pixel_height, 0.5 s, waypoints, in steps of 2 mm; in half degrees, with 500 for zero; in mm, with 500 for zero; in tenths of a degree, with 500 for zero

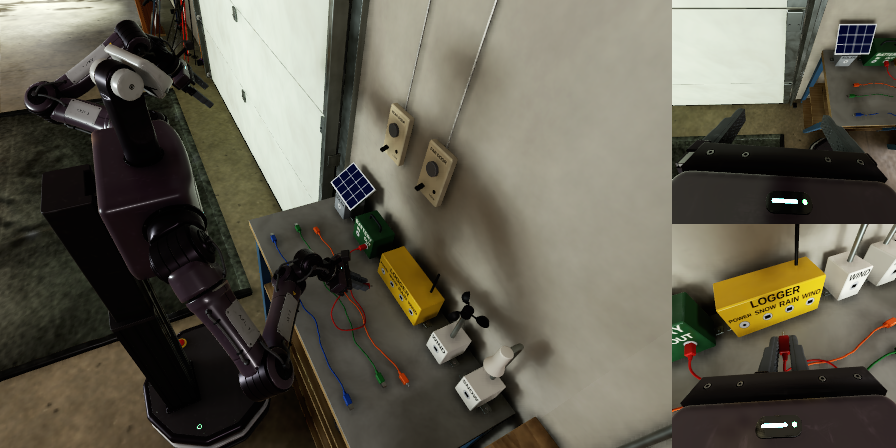R 154 965 667, 82 57 9, 11 -1 -99, 15. L -394 676 1217, 58 77 25, 35 4 -94, 110. Base. Camera 1909, 5 73 69, 100 -7 0

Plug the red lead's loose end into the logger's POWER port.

R367274447500464501485 L206093616500500500500 B500500500
